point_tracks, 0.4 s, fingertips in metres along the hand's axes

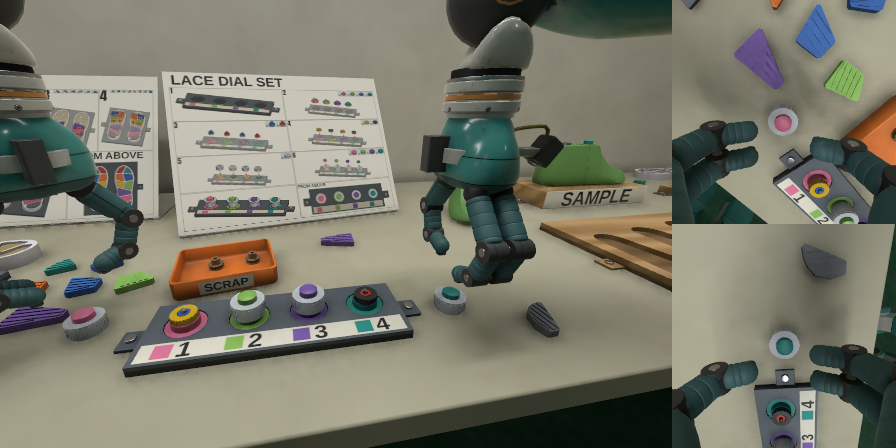R 124 44 303, 1 93 37, 17 36 -92, 40, tips 0 -29 130, 12 28 131, -12 28 131. L -246 57 269, 1 93 38, 52 -33 79, 40, tips 0 29 130, 12 -28 131, -12 -28 131. Base. Head -15 22. Camera 1055, 0 -93 -37
0: (471.9, 147.5, 0.258)
1: (438.7, 251.7, 0.330)
2: (470.1, 279.9, 0.276)
3 thumb: (0.000, -0.029, 0.130)
4 index: (0.012, 0.028, 0.131)
5 middle: (-0.012, 0.028, 0.131)
10: (16.4, 152.7, 0.224)
11: (107.7, 269.2, 0.292)
12: (27.5, 300.9, 0.245)
13 thumb: (0.000, 0.029, 0.130)
14 index: (0.012, -0.028, 0.131)
15 middle: (-0.012, -0.028, 0.131)
base: (0.000, 0.000, 0.000)
head: (-0.262, 0.383)

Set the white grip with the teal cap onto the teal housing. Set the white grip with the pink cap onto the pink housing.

0: (467.4, 177.9, 0.269)
1: (436.3, 272.6, 0.340)
2: (466.1, 303.9, 0.286)
10: (30.3, 188.5, 0.233)
11: (115.4, 293.1, 0.302)
12: (39.8, 328.0, 0.255)
head: (-0.264, 0.383)
